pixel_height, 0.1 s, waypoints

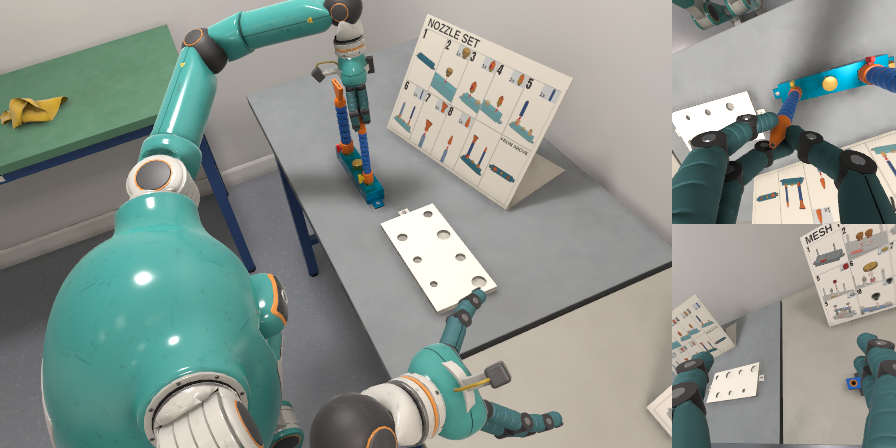R 112 555 299, 69 50 53, 34 42 -84, 126, tips 0 -75 146, 12 74 147, -12 74 147. L -42 678 942, 3 98 -17, -2 17 98, 0, tips 0 9 144, 12 -13 147, -12 3 142. Base. Camera 885, -10 72 69, 99 14 0

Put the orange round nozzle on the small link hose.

R507359329500500500500 L360120208500500500506t500505499i500494499m500494500 B500500500
